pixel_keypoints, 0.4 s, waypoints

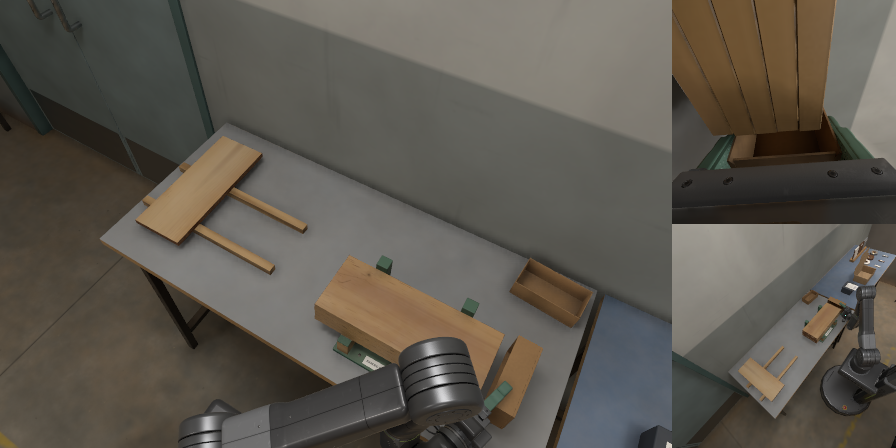R 341 363 1026, 77 -51 38, 0 -59 -81, 92. Base. Camera 1148, 0 -59 -80

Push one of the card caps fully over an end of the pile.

R620813509651767506664744511 B499499500
